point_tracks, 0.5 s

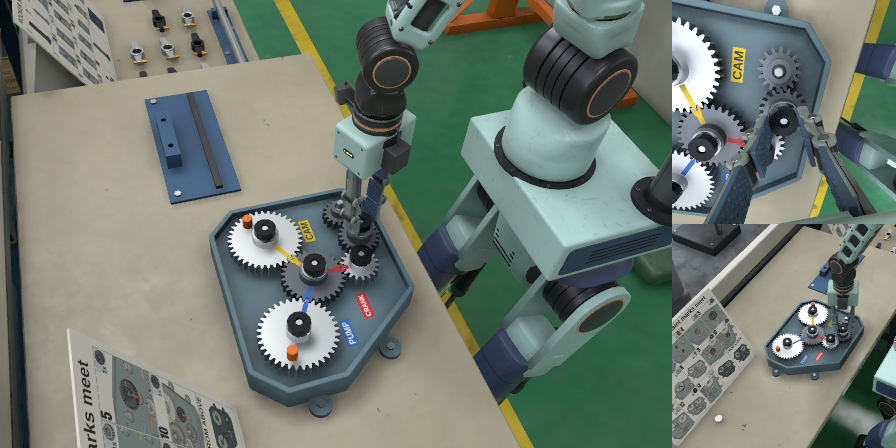R 39 -16 980, -7 65 76, 71 -50 49, 31. Base. Camera 828, 7 -65 -75
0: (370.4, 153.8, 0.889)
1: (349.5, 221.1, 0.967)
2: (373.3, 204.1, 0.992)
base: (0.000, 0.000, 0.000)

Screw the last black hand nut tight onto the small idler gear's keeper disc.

0: (370.6, 153.8, 0.889)
1: (345.9, 223.6, 0.963)
2: (376.7, 201.7, 0.996)
